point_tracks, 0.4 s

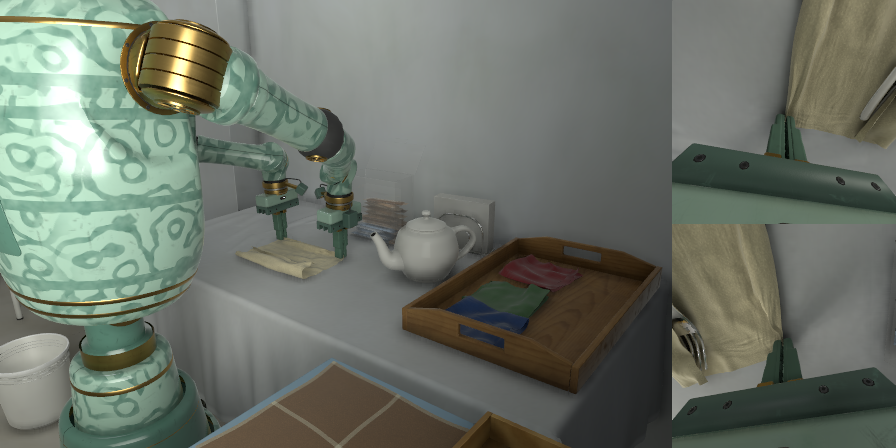R 12 70 1324, 3 93 36, 69 -28 67, 2. L -148 29 1470, 9 95 30, -68 27 -68, 2. Base. Camera 495, -5 -95 -31
0: (338.3, 205.2, 1.281)
1: (336.7, 252.8, 1.317)
2: (342.7, 249.9, 1.332)
10: (275.3, 191.1, 1.435)
11: (277.6, 234.8, 1.463)
12: (283.6, 232.6, 1.478)
base: (0.000, 0.000, 0.000)

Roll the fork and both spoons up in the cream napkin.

0: (336.9, 196.2, 1.268)
1: (334.7, 244.4, 1.304)
2: (341.2, 241.5, 1.320)
10: (273.0, 182.7, 1.424)
11: (275.3, 227.1, 1.450)
12: (281.6, 224.9, 1.466)
